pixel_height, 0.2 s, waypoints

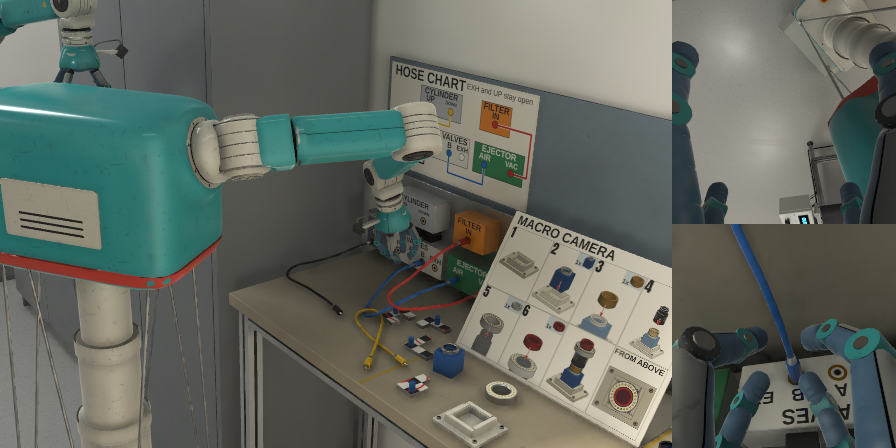R 168 742 1694, 24 96 12, 29 -19 94, 34, tips 0 -24 123, 24 0 123, 0 24 123, -23 0 123. L -520 407 1670, 1 100 0, 95 0 -32, 126, tips 0 73 123, 73 0 123, 0 -73 123, -73 0 123. Camera 835, 1 37 93, 100 -3 0

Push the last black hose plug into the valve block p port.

R387256092499531502501t500500500i500500500m500500500r500500500 L083104428
